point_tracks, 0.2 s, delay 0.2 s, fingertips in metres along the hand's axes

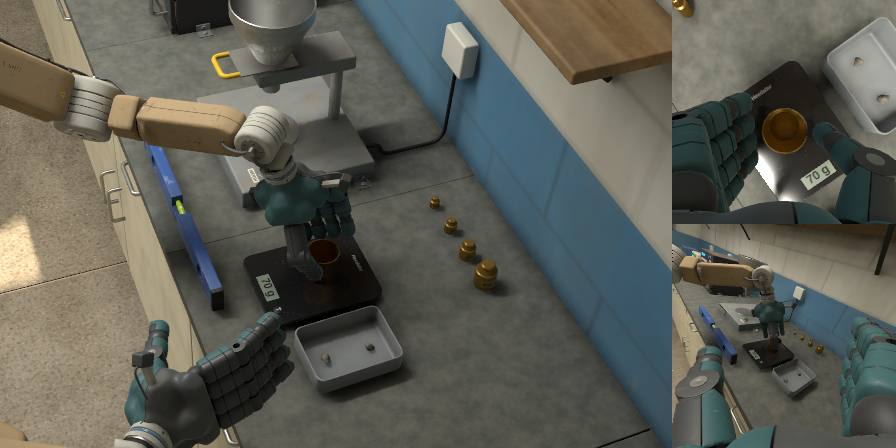R -169 165 1471, 36 -59 73, 92 8 -39, 156, tips 0 -96 181, 43 93 184, 14 93 184, -14 93 184, -43 93 184. L -30 41 1883, 34 70 63, -20 71 -68, 75, tips 0 52 180, 43 -49 184, 14 -49 184, -14 -49 184, -43 -49 184. Camera 2337, 6 -68 -73
0: (173.4, 402.9, 1.384)
1: (159.7, 334.1, 1.505)
2: (270.3, 349.5, 1.437)
3 thumb: (0.000, -0.096, 0.181)
4 index: (0.043, 0.093, 0.184)
5 middle: (0.014, 0.093, 0.184)
6 ring: (-0.014, 0.093, 0.184)
7 little: (-0.043, 0.093, 0.184)
10: (293.6, 198.1, 1.807)
11: (312.3, 265.6, 1.851)
12: (323.5, 227.2, 1.915)
13 thumb: (0.000, 0.052, 0.180)
14 index: (0.043, -0.049, 0.184)
15 middle: (0.014, -0.049, 0.184)
16 ring: (-0.014, -0.049, 0.184)
17 little: (-0.043, -0.049, 0.184)

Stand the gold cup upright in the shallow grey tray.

0: (173.4, 403.1, 1.384)
1: (159.7, 334.2, 1.506)
2: (270.3, 349.6, 1.437)
10: (293.4, 198.0, 1.808)
11: (312.5, 264.8, 1.853)
12: (323.3, 227.5, 1.915)
13 thumb: (0.000, 0.049, 0.180)
14 index: (0.043, -0.046, 0.184)
15 middle: (0.014, -0.046, 0.184)
16 ring: (-0.014, -0.046, 0.184)
17 little: (-0.043, -0.046, 0.184)
